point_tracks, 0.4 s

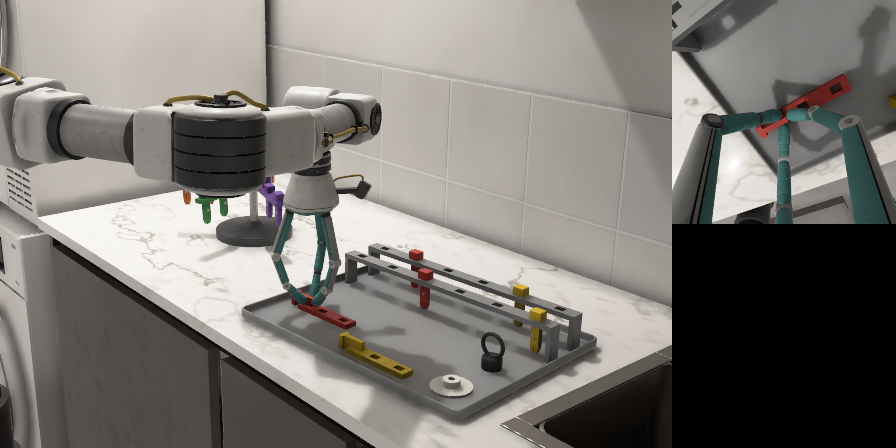R -39 114 1460, -1 95 31, -30 29 -91, 10, tips 0 -11 199, 9 5 200, -11 7 199. Base. Camera 588, 0 -95 -31
0: (310.3, 222.8, 1.423)
1: (313.4, 292.2, 1.473)
2: (307.2, 299.2, 1.446)
3: (0.000, -0.011, 0.199)
4: (0.009, 0.005, 0.200)
5: (-0.011, 0.007, 0.199)
base: (0.000, 0.000, 0.000)

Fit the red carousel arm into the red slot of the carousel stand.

0: (310.2, 222.8, 1.423)
1: (312.3, 293.3, 1.469)
2: (308.2, 298.0, 1.451)
3: (0.000, -0.006, 0.199)
4: (0.003, 0.002, 0.198)
5: (-0.007, 0.004, 0.199)
